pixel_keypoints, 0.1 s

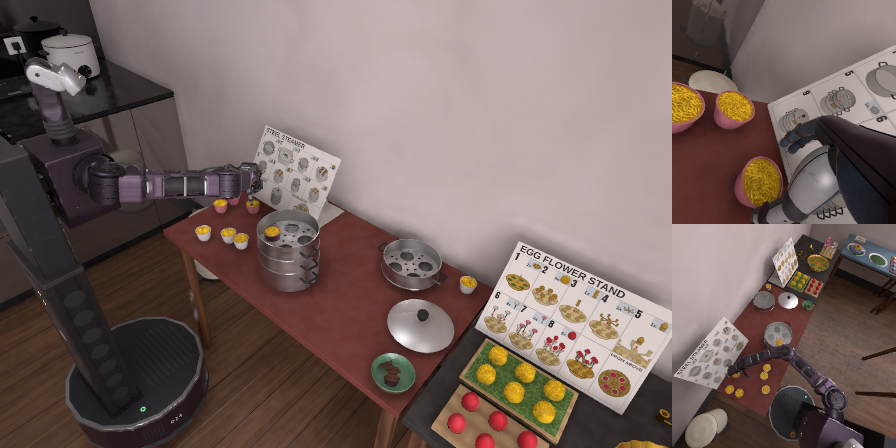R -340 -111 1704, -4 79 61, -7 -61 79, 68, tips 13 0 104, 20 80 105, 6 81 105, -8 34 56, -18 33 50. Base. Camera 1044, 4 -79 -61

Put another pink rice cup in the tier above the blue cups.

R414428510416473513417458507t500504500i500499500m500498500r500500500l500500500 B500500500
